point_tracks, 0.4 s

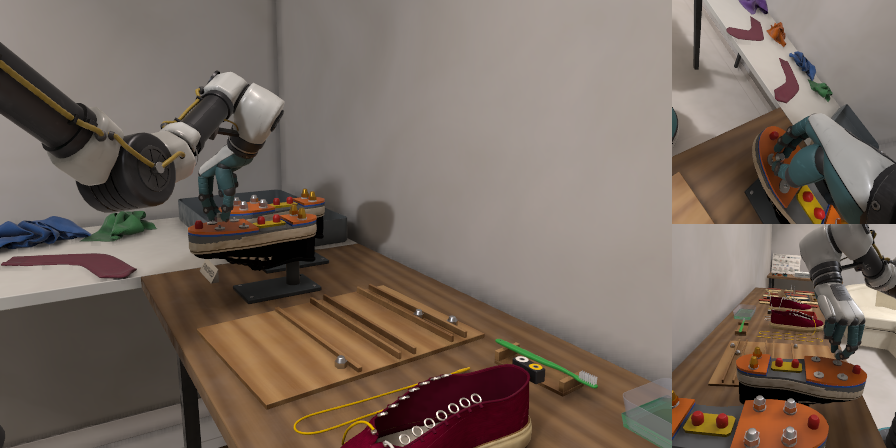R -224 -20 1073, 1 97 24, -81 -13 57, 11, tips 16 32 125, 24 59 126, 7 58 125, -10 43 56, -22 42 51. Base. Camera 418, -1 -97 -24
0: (214.8, 149.9, 1.044)
1: (224.2, 213.4, 1.064)
2: (213.1, 211.5, 1.082)
3: (0.016, 0.032, 0.125)
4: (0.024, 0.059, 0.126)
5: (0.007, 0.058, 0.125)
6: (-0.010, 0.043, 0.056)
7: (-0.022, 0.042, 0.051)
base: (0.000, 0.000, 0.000)

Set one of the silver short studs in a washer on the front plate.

0: (214.8, 155.9, 1.047)
1: (222.2, 218.8, 1.069)
2: (215.1, 217.5, 1.081)
3: (0.017, 0.042, 0.122)
4: (0.023, 0.053, 0.124)
5: (0.006, 0.054, 0.123)
6: (-0.010, 0.042, 0.056)
7: (-0.021, 0.042, 0.051)
